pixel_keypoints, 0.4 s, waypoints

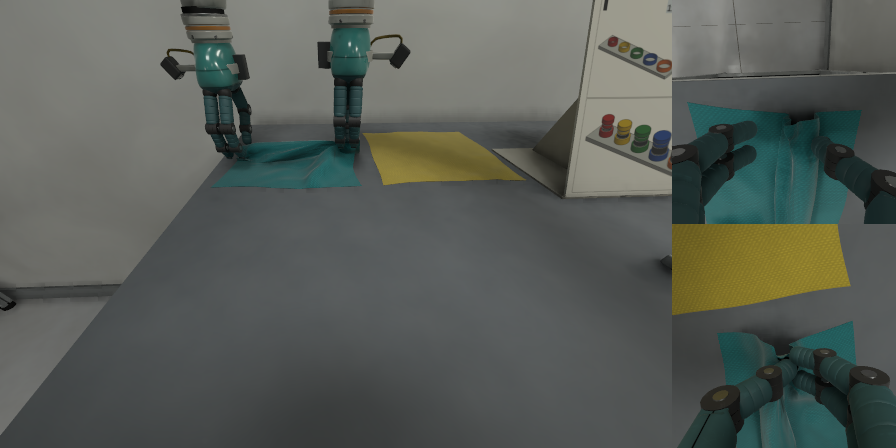R 21 -155 404, 1 76 65, -9 64 -76, 0, tips 0 2 144, 12 13 145, -12 14 146. L -177 -150 423, 0 76 65, 4 -65 76, 45, tips 0 32 145, 12 -30 147, -12 -31 146. Base. Head 0 40. Camera 196, 0 -77 -64

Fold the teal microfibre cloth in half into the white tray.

R513243500t500511494i500493497m500491497 L383269514411373516397395507t500499500i500500500m500501500 B500500500
